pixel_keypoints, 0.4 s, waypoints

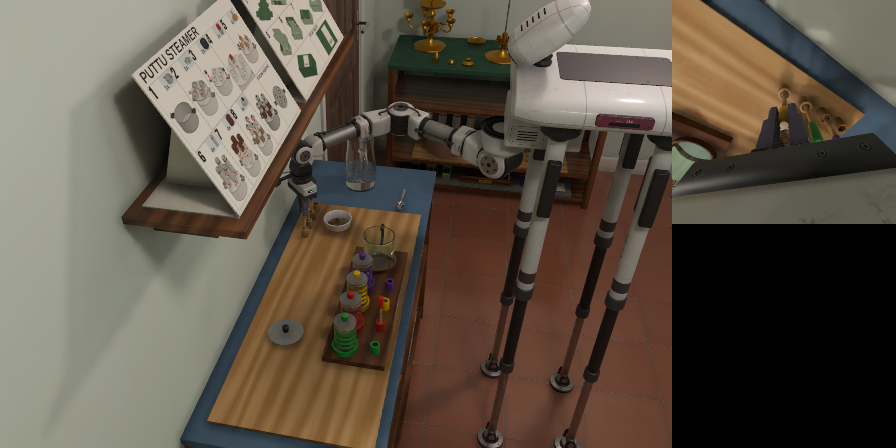R -107 -45 2081, 2 80 60, -54 -49 68, 13. Base. Camera 2113, -2 -80 -60

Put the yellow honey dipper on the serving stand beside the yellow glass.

R465417487468466489464461486 B500500500
